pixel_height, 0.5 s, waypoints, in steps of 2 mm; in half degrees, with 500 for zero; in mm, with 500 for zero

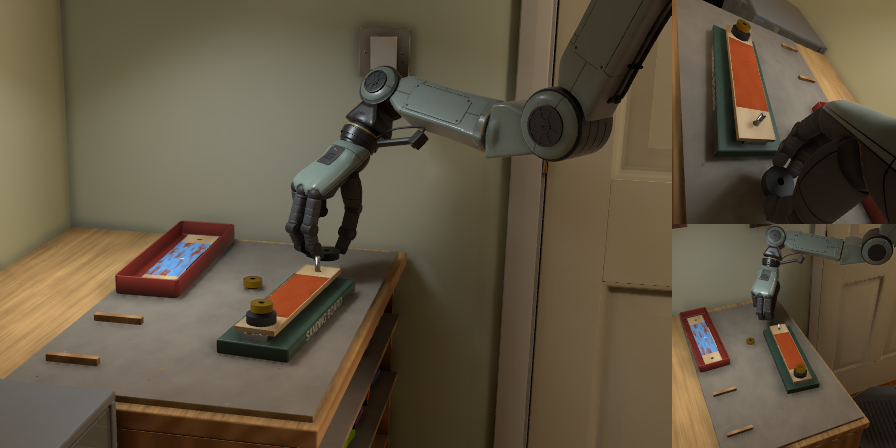R -3 497 1659, 0 100 0, -82 0 -57, 31, tips 20 32 148, 31 83 149, 8 82 150, -13 49 72. Camera 1407, 0 27 96, 100 -2 0

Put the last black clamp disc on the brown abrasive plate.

R321228479500488499484t500512498i499493499m500492498r500502496
